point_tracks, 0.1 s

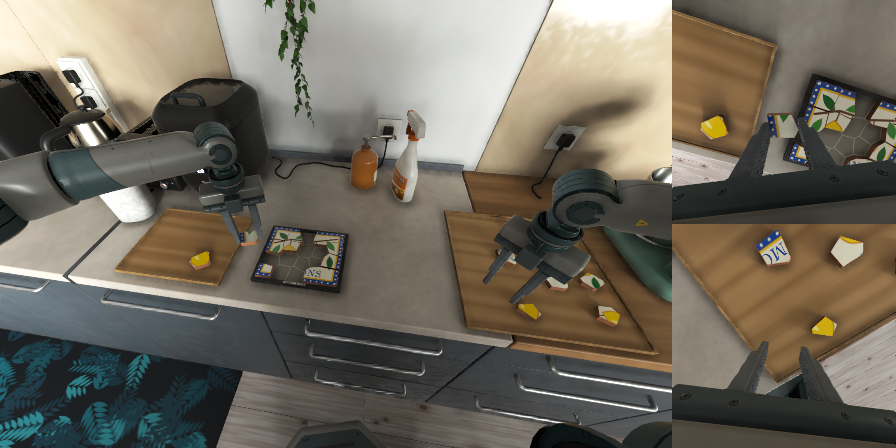R 368 140 578, -1 69 72, 63 56 -53, 51. L -229 30 683, 0 69 72, 96 -21 20, 45. Base. Head -6 46. Camera 587, 0 -69 -72
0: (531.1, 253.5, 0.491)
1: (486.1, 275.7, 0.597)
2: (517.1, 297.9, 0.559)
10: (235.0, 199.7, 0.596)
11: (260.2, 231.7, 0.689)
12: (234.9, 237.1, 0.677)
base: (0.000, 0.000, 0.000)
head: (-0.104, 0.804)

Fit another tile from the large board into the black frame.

0: (580.3, 258.7, 0.483)
1: (526.0, 280.6, 0.588)
2: (560.8, 302.8, 0.551)
10: (242.4, 203.4, 0.587)
11: (265.0, 237.0, 0.676)
12: (243.4, 239.2, 0.671)
head: (-0.101, 0.803)
